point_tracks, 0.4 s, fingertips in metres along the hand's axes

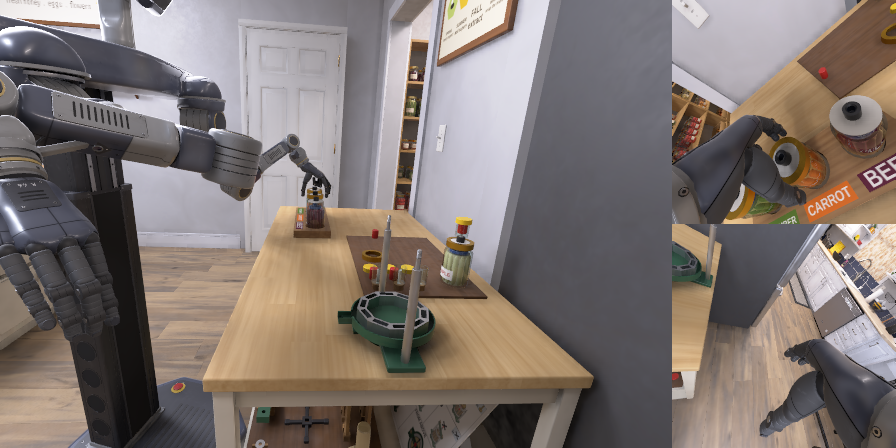R -290 86 353, -5 96 28, 87 18 -46, 96, tips 15 -12 123, 21 106 124, 4 106 125, -13 107 122, -28 104 102. L -91 -130 1374, -5 96 28, -100 -3 -8, 86, tips 15 5 124, 24 -96 125, 6 -96 125, -10 -41 62, -22 -40 55. Base. Camera 406, 5 -96 -28
0: (54.0, 194.5, 0.319)
1: (51.9, 286.2, 0.379)
2: (103.3, 316.5, 0.326)
3 thumb: (0.015, -0.012, 0.123)
4 index: (0.021, 0.106, 0.124)
5 middle: (0.004, 0.106, 0.125)
6 ring: (-0.013, 0.107, 0.122)
7 little: (-0.028, 0.104, 0.102)
10: (315.2, 165.3, 1.340)
11: (302.0, 192.7, 1.369)
12: (326.3, 193.7, 1.378)
13 thumb: (0.015, 0.005, 0.124)
14 index: (0.024, -0.096, 0.125)
15 middle: (0.006, -0.096, 0.125)
16 ring: (-0.010, -0.041, 0.062)
17 little: (-0.022, -0.040, 0.055)
base: (0.000, 0.000, 0.000)

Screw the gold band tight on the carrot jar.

0: (54.6, 194.6, 0.319)
1: (52.4, 286.1, 0.380)
2: (103.8, 316.5, 0.326)
10: (315.4, 165.2, 1.340)
11: (306.3, 194.4, 1.335)
12: (322.0, 191.8, 1.412)
13 thumb: (0.015, 0.002, 0.124)
16 ring: (-0.010, -0.041, 0.065)
17 little: (-0.022, -0.040, 0.058)
